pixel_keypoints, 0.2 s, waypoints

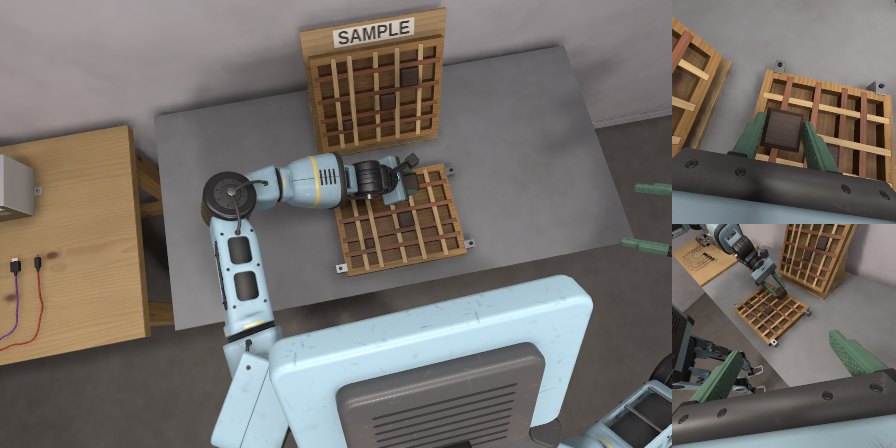R 588 -18 788, -75 -18 63, 41 -88 24, 110. L 195 -111 1056, 61 -5 79, 22 97 -11, 46. Base. Camera 1113, 0 -22 -98

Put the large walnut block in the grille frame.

R868501498788529498804442498 L562442515587460513582429512 B500500500
